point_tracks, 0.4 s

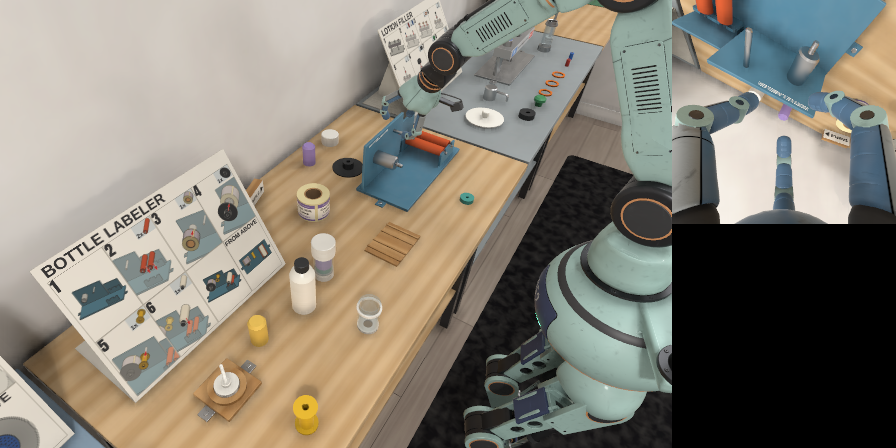R 160 -254 1176, -28 36 89, -66 60 -45, 58, tips 0 -37 147, 32 18 147, -31 18 147. Base. Camera 844, 1 -73 -69
0: (421.9, 89.6, 1.069)
1: (409.5, 111.6, 1.194)
2: (390.5, 127.3, 1.159)
3: (0.000, -0.037, 0.147)
4: (0.032, 0.018, 0.147)
5: (-0.031, 0.018, 0.147)
base: (0.000, 0.000, 0.000)

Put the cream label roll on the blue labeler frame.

0: (422.0, 89.7, 1.070)
1: (409.7, 111.6, 1.194)
2: (390.6, 127.4, 1.159)
3: (0.000, -0.038, 0.146)
5: (-0.032, 0.018, 0.147)
base: (0.098, 0.061, -0.014)
